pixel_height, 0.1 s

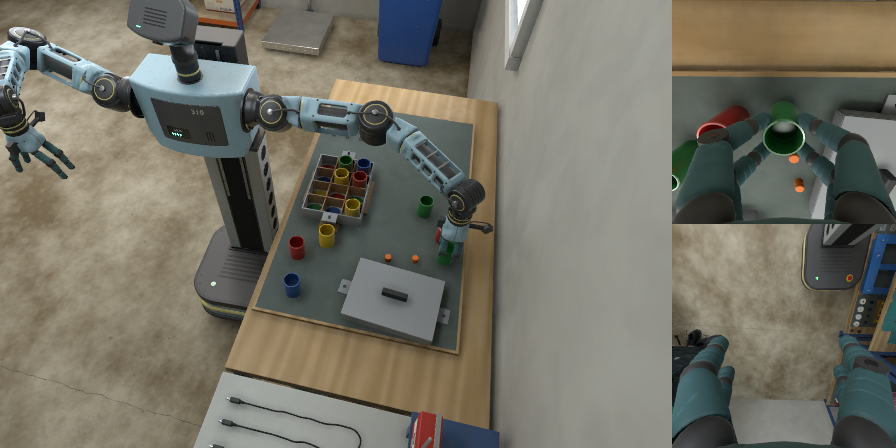R -796 903 881, 0 100 0, 98 0 -18, 112, tips 19 -66 131, 19 66 131, -19 66 131, -19 -66 131. L 322 1052 719, 0 100 0, -23 0 -97, 25, tips 19 20 130, 19 -21 130, -19 -21 130, -19 21 131. Base. Camera 1135, 1 80 61, 100 -1 0

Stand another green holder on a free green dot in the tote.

R043166232500500500500 L439238124500503500485t500492497i500516494m500516495r500483494
